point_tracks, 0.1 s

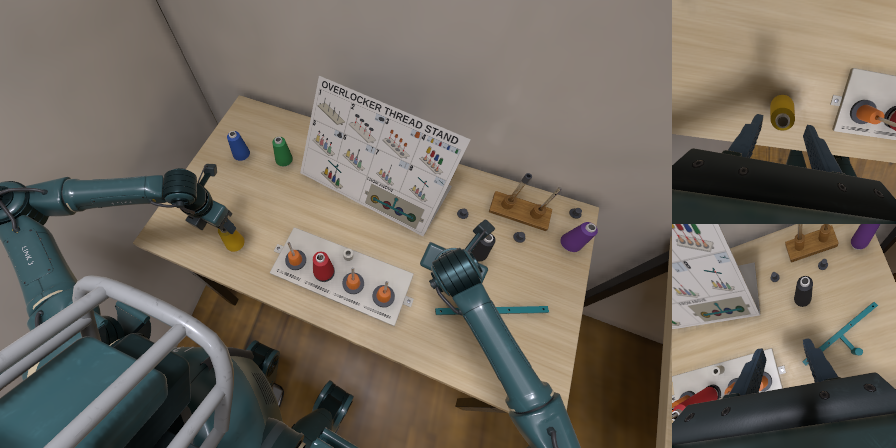R 241 78 778, 26 1 97, 88 40 -24, 53. L -293 -1 940, 10 35 93, 89 40 -24, 57. Base. Camera 963, -5 -44 -90
0: (452.5, 265.7, 0.662)
1: (433.4, 252.9, 0.786)
2: (466.5, 267.6, 0.769)
10: (198.8, 203.9, 0.828)
11: (231.9, 228.8, 0.931)
12: (207.3, 216.7, 0.949)
base: (0.000, 0.000, 0.000)

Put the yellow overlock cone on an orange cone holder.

0: (471.6, 268.8, 0.661)
1: (449.6, 255.5, 0.785)
2: (483.2, 270.3, 0.768)
10: (198.9, 203.7, 0.828)
11: (232.1, 228.6, 0.930)
12: (207.4, 216.5, 0.949)
